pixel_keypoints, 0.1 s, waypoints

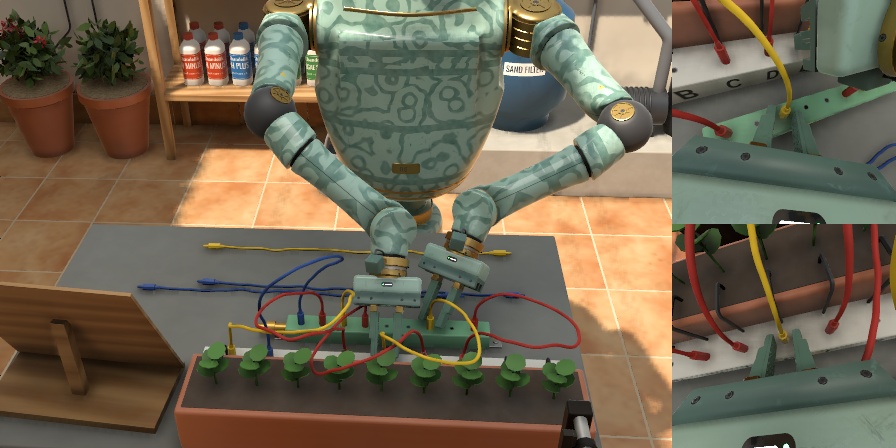R 81 208 1326, -5 98 -17, -99 -4 10, 24. L 170 164 1407, -40 92 -7, -81 -31 49, 24. Base. Camera 993, -3 -82 -57

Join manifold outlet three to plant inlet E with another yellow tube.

R552557503563664503533662504 L625529500589615501610629501 B500500500
